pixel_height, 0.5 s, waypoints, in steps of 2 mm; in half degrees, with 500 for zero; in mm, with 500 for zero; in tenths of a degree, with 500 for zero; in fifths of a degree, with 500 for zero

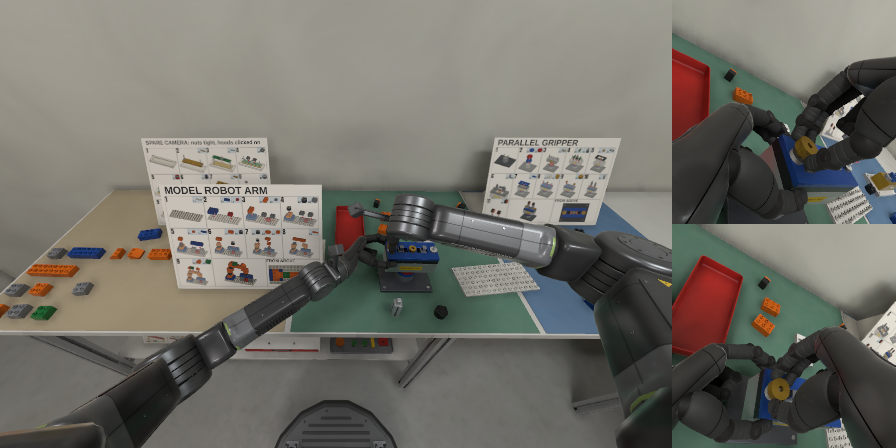R 147 479 402, 0 100 1, 32 -1 95, 18, tips 13 28 124, 24 61 126, 6 61 125, -9 40 60, -21 39 54. L 147 517 402, 98 21 -1, -1 0 -100, 53, tips 15 -12 124, 24 -80 125, 6 -80 126, -10 -42 56, -22 -42 51. Base. Head 0 45. Camera 1470, 0 71 70, 100 0 0

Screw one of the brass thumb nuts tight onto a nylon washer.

R392243495499406500501t502501500i500496500m500501500r499500506l500501505 L389252476500500500485t501485498i499509499m500507499r500500500l500500500 E500500
